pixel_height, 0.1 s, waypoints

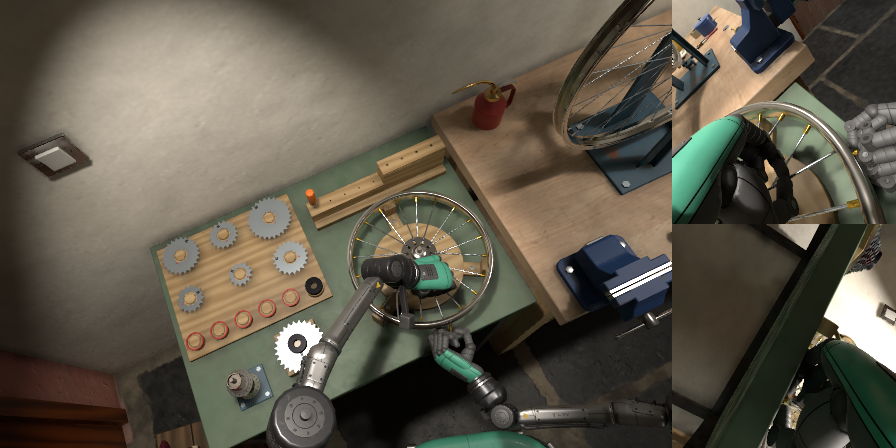R 133 1173 239, 9 17 98, -100 0 9, 3, tips 17 34 107, 18 60 108, 6 44 74, -10 40 66, -21 39 60. L 97 1101 296, 4 100 -3, -97 3 -22, 0, tips 18 -38 106, 19 -51 108, 6 -44 65, -10 -43 57, -21 -41 52. Base. Camera 1181, -10 91 39, 99 11 0

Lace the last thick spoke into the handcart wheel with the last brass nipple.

R450324009500500500498t500500500i500496500m500500500r500500500l500500500 L434293081t500496499i501503498m500500500r500500500l500500500 B500500500
